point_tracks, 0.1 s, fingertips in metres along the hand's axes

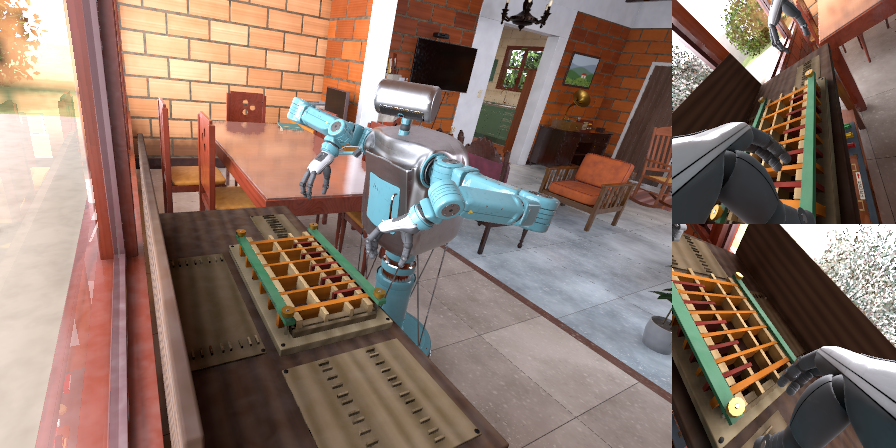R -68 -107 1254, -12 91 40, -67 22 -71, 62, tips 15 8 124, 24 85 125, 6 85 125. L 134 86 954, -13 91 40, 88 29 -36, 60, tips 16 -10 125, 24 -85 126, 6 -85 125. Base. Camera 586, 13 -91 -40
0: (318.9, 156.9, 1.206)
1: (323.5, 189.7, 1.283)
2: (306.3, 193.5, 1.225)
3 thumb: (0.015, 0.008, 0.124)
4 index: (0.024, 0.085, 0.125)
5 middle: (0.006, 0.085, 0.125)
10: (396.2, 213.7, 0.906)
11: (401.7, 261.5, 0.940)
12: (372.5, 251.4, 0.969)
13 thumb: (0.016, -0.010, 0.125)
14 index: (0.024, -0.085, 0.126)
15 middle: (0.006, -0.085, 0.125)
base: (0.000, 0.000, 0.000)

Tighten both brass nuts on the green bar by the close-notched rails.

0: (318.8, 156.9, 1.206)
1: (323.5, 189.7, 1.283)
2: (306.2, 193.6, 1.225)
10: (398.0, 204.8, 0.921)
11: (403.6, 252.2, 0.955)
12: (374.2, 242.2, 0.985)
13 thumb: (0.015, -0.009, 0.125)
14 index: (0.024, -0.085, 0.125)
